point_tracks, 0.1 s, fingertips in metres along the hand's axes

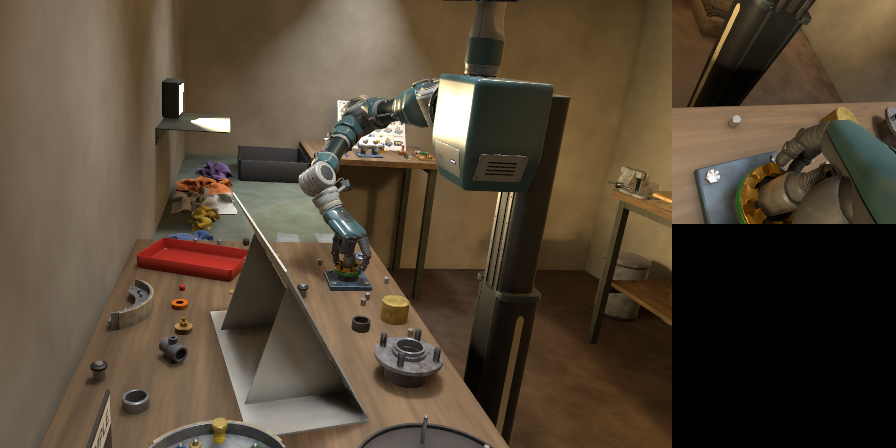R 33 96 1403, -7 96 28, 80 22 -55, 59, tips 15 10 124, 24 84 126, 6 83 125, -10 43 56, -22 42 51. Base. Camera 555, 8 -95 -29
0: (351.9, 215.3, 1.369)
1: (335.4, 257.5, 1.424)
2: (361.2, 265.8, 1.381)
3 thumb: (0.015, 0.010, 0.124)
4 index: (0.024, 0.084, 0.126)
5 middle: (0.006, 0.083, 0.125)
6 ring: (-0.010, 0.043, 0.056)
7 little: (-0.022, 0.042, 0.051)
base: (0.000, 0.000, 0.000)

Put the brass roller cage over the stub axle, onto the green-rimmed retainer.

0: (351.9, 215.0, 1.368)
1: (335.0, 257.1, 1.425)
2: (361.5, 265.7, 1.380)
3 thumb: (0.015, 0.008, 0.124)
4 index: (0.024, 0.085, 0.126)
5 middle: (0.006, 0.084, 0.125)
6 ring: (-0.011, 0.042, 0.056)
7 little: (-0.021, 0.041, 0.051)
